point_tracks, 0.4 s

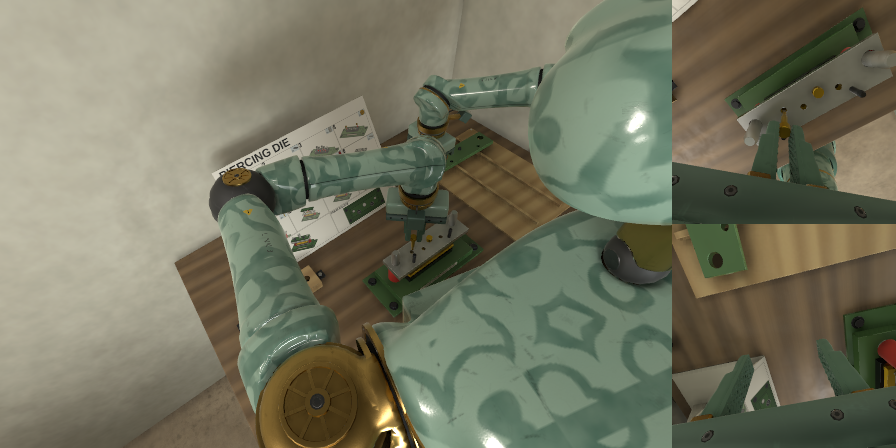R 236 -143 915, 12 60 79, 57 61 -55, 68. L 163 23 743, 12 60 79, 98 8 -20, 12. Base. Camera 779, -12 -60 -79
0: (430.7, 130.2, 0.820)
1: (414.5, 159.0, 0.939)
2: (438.6, 176.9, 0.891)
10: (416.4, 196.1, 0.647)
11: (420.6, 234.4, 0.739)
12: (405.0, 233.1, 0.746)
base: (0.000, 0.000, 0.000)

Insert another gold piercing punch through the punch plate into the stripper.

0: (430.6, 130.3, 0.820)
1: (414.4, 159.1, 0.939)
2: (438.5, 177.0, 0.891)
10: (416.9, 201.3, 0.656)
11: (417.4, 237.1, 0.751)
12: (407.7, 236.3, 0.755)
